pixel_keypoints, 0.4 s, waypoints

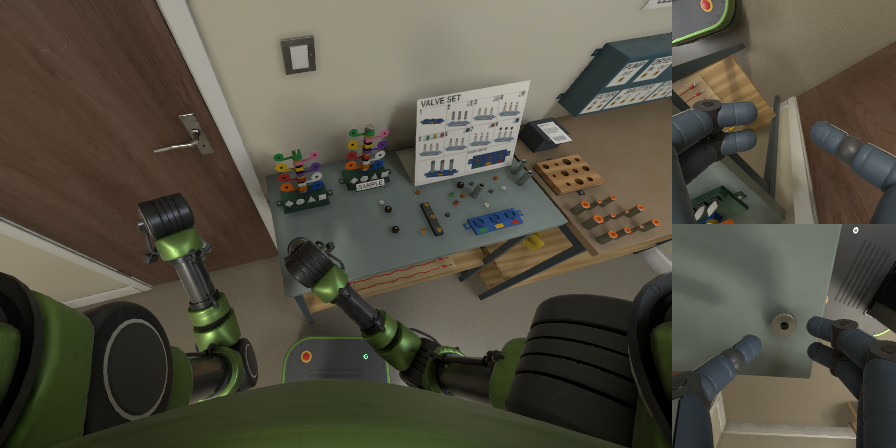R -84 138 747, 0 50 87, 42 78 -45, 36, tips 0 -27 145, 12 26 147, -12 26 147. L -389 72 694, 0 50 87, -93 -33 19, 38, tips 0 28 129, 12 -27 130, -12 -27 131. Base. Head 0 60. Camera 1551, 0 -50 -87

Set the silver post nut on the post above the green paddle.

R468552547468560543476588539t500500500i500501500m500500500 L333506500348531501367544499t500500500i500500500m500500500 B500500500
